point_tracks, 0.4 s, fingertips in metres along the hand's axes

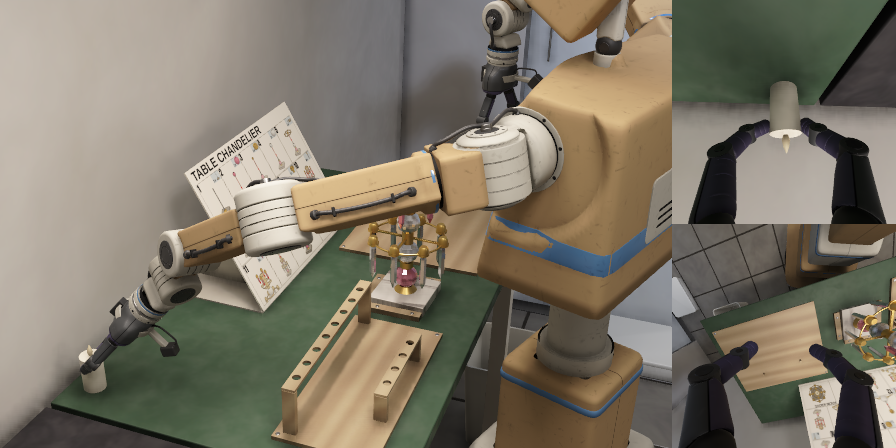R 318 -178 1825, 1 89 45, -66 35 -67, 60, tips 0 -39 146, 0 38 147. L -396 220 1510, -65 59 48, -24 44 -86, 30, tips 0 25 145, 0 -22 145. Base. Camera 934, 0 -89 -45
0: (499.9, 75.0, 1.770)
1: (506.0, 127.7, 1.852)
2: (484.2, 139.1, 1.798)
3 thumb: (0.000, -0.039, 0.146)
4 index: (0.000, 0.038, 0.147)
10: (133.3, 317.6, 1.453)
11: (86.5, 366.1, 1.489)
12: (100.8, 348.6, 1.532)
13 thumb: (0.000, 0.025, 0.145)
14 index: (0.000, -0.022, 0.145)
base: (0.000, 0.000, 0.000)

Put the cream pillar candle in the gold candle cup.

0: (500.0, 75.0, 1.770)
1: (506.2, 127.7, 1.852)
2: (484.2, 139.1, 1.798)
3 thumb: (0.000, -0.040, 0.146)
10: (144.6, 293.0, 1.442)
11: (99.9, 338.7, 1.487)
12: (110.4, 327.1, 1.518)
13 thumb: (0.000, 0.001, 0.136)
14 index: (0.000, 0.010, 0.131)
